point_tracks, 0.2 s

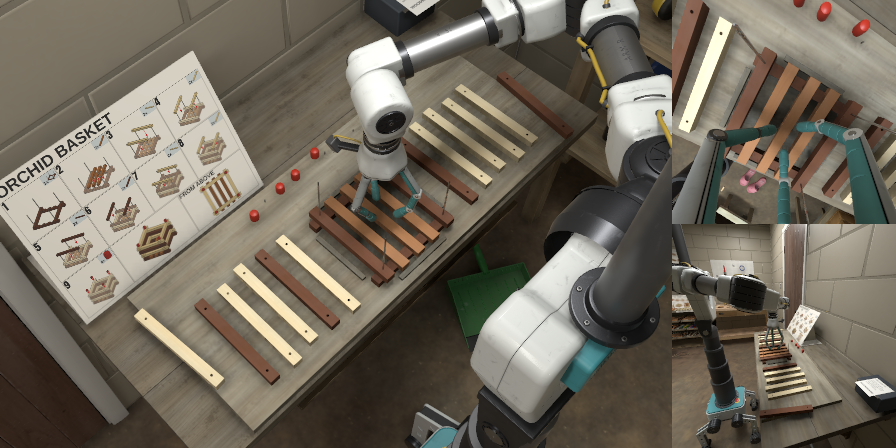R 81 -27 1413, 4 52 85, 72 -61 34, 39, tips 0 -20 199, 24 14 199, -25 14 200. Base. Camera 1264, -1 -52 -85
0: (380.5, 169.9, 1.310)
1: (368.5, 217.9, 1.403)
2: (391.0, 198.3, 1.422)
3: (0.000, -0.020, 0.199)
4: (0.024, 0.014, 0.199)
5: (-0.025, 0.014, 0.200)
base: (0.000, 0.000, 0.000)

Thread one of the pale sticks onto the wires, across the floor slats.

0: (362.8, 171.0, 1.264)
1: (351.1, 220.7, 1.356)
2: (374.5, 200.4, 1.377)
4: (0.025, 0.014, 0.199)
